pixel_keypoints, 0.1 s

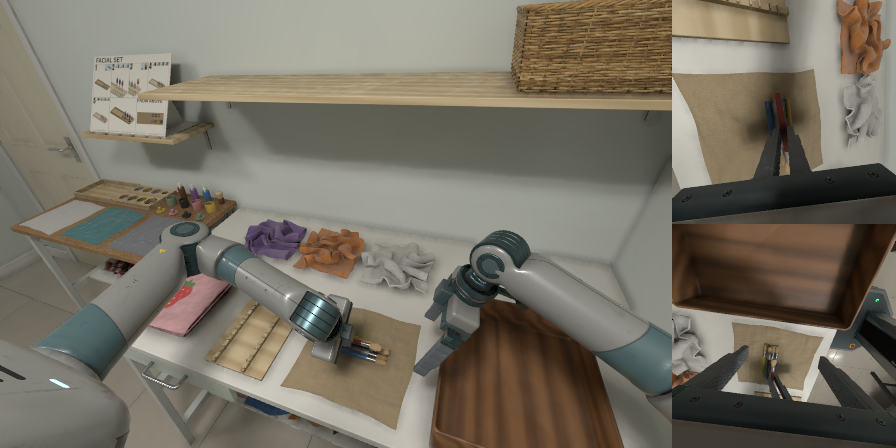R 190 241 658, -26 73 63, -37 53 -76, 128. L 27 284 784, 24 46 85, 29 -87 39, 12. Base. Camera 1533, -7 -84 -54

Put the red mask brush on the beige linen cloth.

R618622500594632500584718500 L505663513517667509515683513
